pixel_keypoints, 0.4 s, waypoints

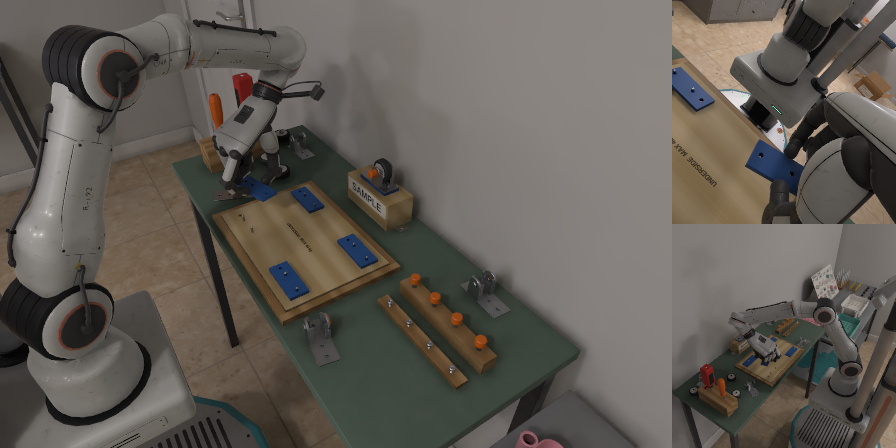R -174 -73 1018, 5 81 58, -69 45 -56, 18, tips 25 40 155, 24 95 156, 9 64 89, -14 61 80, -31 59 73. Base. Camera 665, -3 -78 -62

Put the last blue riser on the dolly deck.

R416402533427471526419475539t501513495i501489496m500500500r500500500l501500500 B500500500
